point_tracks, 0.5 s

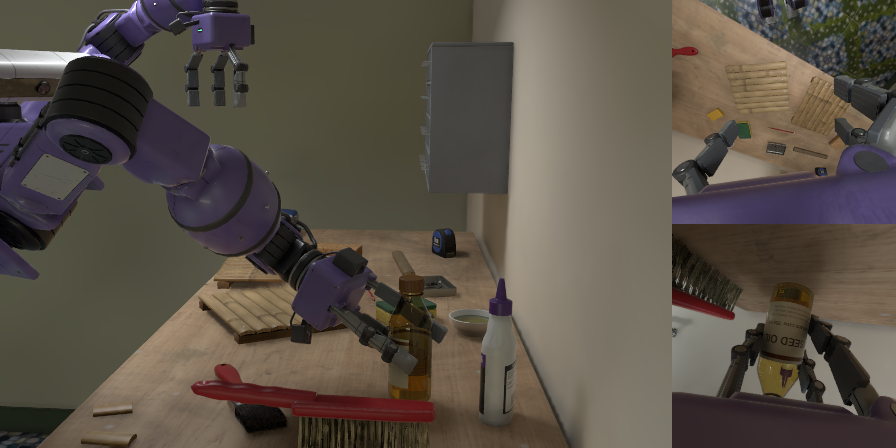R 98 163 988, 75 54 -37, 52 -15 84, 52. L -208 -215 1407, 0 98 18, -55 -15 82, 128. Camera 413, 0 -98 -18
0: (340.4, 295.7, 1.032)
1: (398.2, 357.8, 0.958)
2: (422.6, 341.8, 1.018)
10: (220.1, 39.0, 1.386)
11: (205.1, 105.3, 1.468)
12: (240.1, 107.0, 1.347)

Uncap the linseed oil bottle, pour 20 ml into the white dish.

0: (339.0, 284.0, 1.030)
1: (398.0, 344.7, 0.957)
2: (420.6, 330.5, 1.013)
10: (220.0, 39.0, 1.386)
11: (205.0, 105.3, 1.468)
12: (240.0, 107.0, 1.347)
